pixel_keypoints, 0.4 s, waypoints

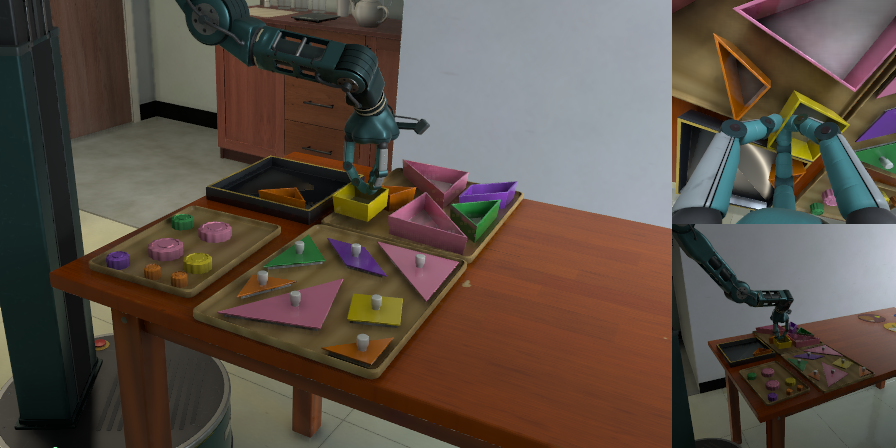R 62 -72 1329, -4 91 41, -54 32 -78, 0, tips 0 -11 152, 5 3 151, -6 3 151. Base. Camera 530, 4 -91 -40

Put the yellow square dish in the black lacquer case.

R525329500527418505515425494t500521488i474485479m524485480
